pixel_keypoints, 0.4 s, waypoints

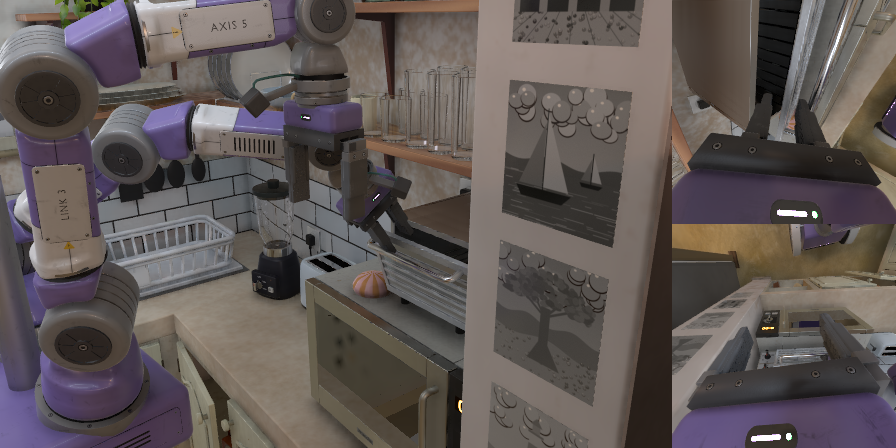R -13 -30 782, 3 94 34, -67 -23 71, 94. L 101 21 1048, 49 65 58, -66 71 -24, 34. Camera 544, -3 -94 -34

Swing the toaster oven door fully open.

R484320500519477500460450500 L504471486530559487552520487
